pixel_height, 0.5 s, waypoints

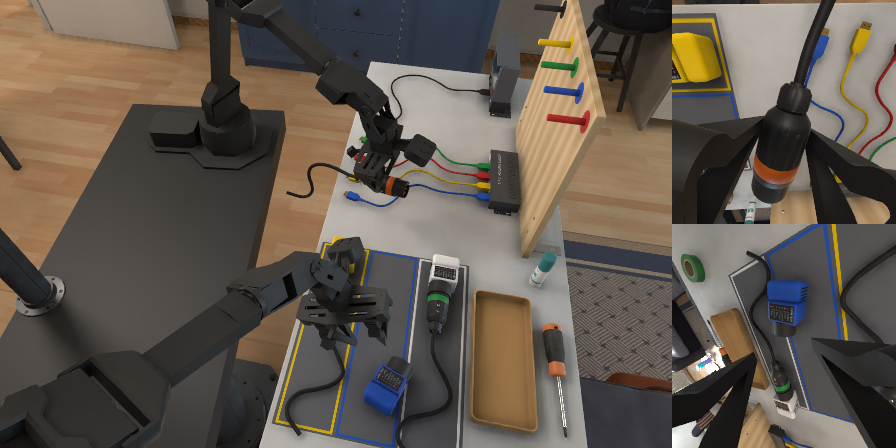R 51 712 337, 47 88 -9, -85 48 20, 53. L 94 721 695, 14 99 1, 46 -8 88, 37. Camera 847, 0 78 63, 100 0 0

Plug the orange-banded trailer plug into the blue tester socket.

R388370109518535552513 L380182126500500500490
